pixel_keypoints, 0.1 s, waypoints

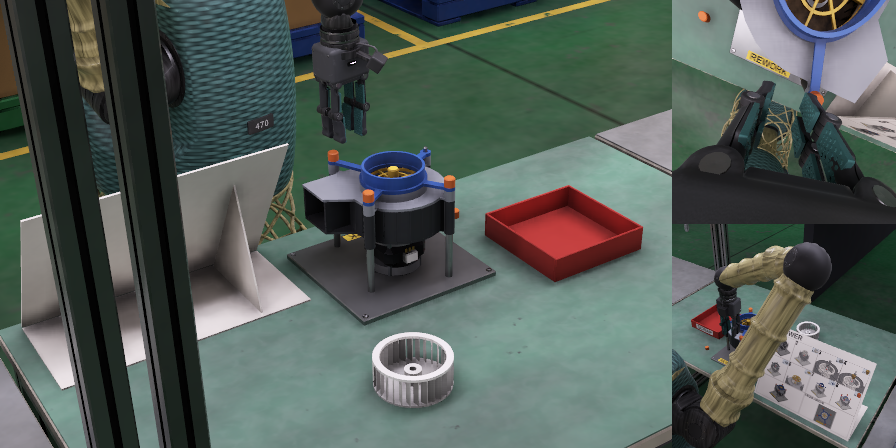R 14 -165 1868, 5 87 49, -78 34 -53, 32. Base. Camera 987, -4 -87 -49

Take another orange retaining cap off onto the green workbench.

R494253484509348485484361484 B500500500
